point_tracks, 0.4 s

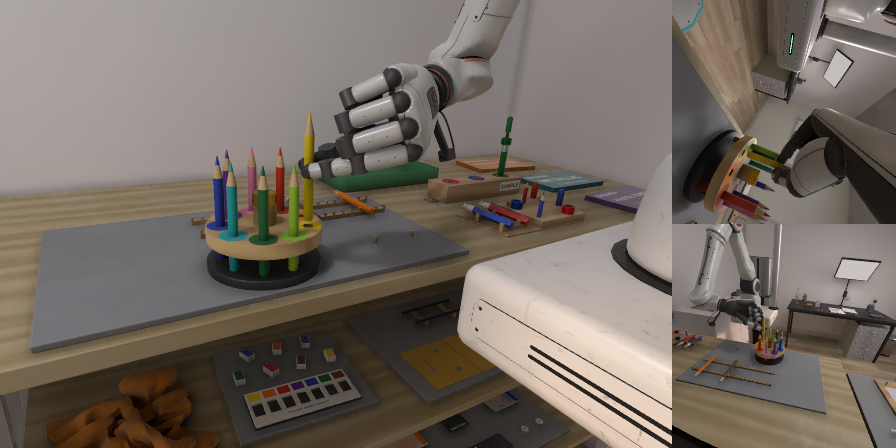R -25 -73 552, -93 35 -3, 16 35 -92, 0, tips 22 52 176, 24 80 178, 9 64 89, -14 61 80, -31 59 72. Base. Camera 273, 4 -94 -35
0: (405.8, 129.5, 0.556)
1: (314.0, 161.8, 0.561)
2: (316.0, 165.5, 0.543)
3: (0.022, 0.052, 0.176)
4: (0.024, 0.080, 0.178)
5: (0.009, 0.064, 0.089)
6: (-0.014, 0.061, 0.080)
7: (-0.031, 0.059, 0.072)
base: (0.000, 0.000, 0.000)

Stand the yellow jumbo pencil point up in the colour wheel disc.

0: (405.5, 134.2, 0.561)
1: (314.4, 165.8, 0.565)
2: (316.4, 169.4, 0.547)
3: (0.024, 0.064, 0.173)
4: (0.025, 0.068, 0.174)
6: (-0.014, 0.062, 0.079)
7: (-0.030, 0.059, 0.073)
